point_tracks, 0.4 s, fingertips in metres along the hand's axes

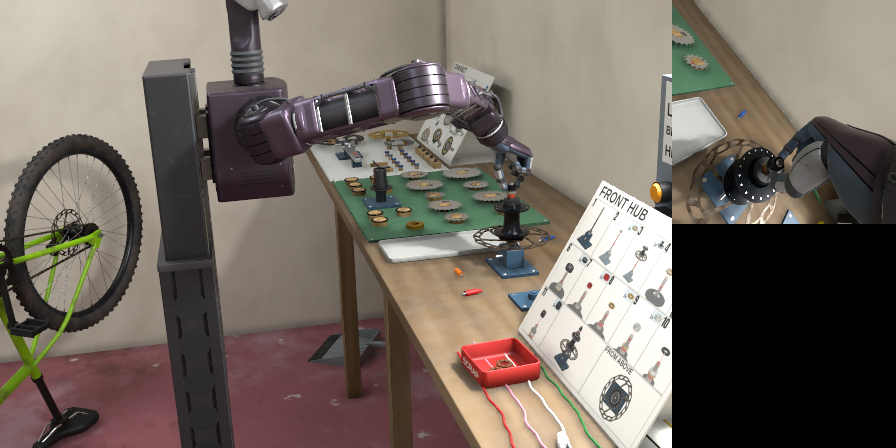R 361 -82 1788, 5 95 30, 92 -16 35, 10, tips 13 23 104, 13 54 104, 5 37 62, -8 34 55, -18 33 50. Base. Camera 673, -6 -95 -30
0: (510.8, 125.6, 1.752)
1: (504.3, 184.2, 1.783)
2: (516.5, 182.1, 1.793)
3 thumb: (0.013, 0.023, 0.104)
4 index: (0.013, 0.054, 0.104)
5 middle: (0.005, 0.037, 0.062)
6 ring: (-0.008, 0.034, 0.055)
7 little: (-0.018, 0.033, 0.050)
base: (0.000, 0.000, 0.000)

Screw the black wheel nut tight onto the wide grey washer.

0: (511.0, 125.4, 1.752)
1: (508.8, 184.9, 1.774)
2: (512.9, 180.7, 1.803)
3 thumb: (0.013, 0.021, 0.105)
4 index: (0.013, 0.058, 0.105)
5 middle: (0.005, 0.037, 0.063)
6 ring: (-0.008, 0.034, 0.056)
7 little: (-0.017, 0.033, 0.050)
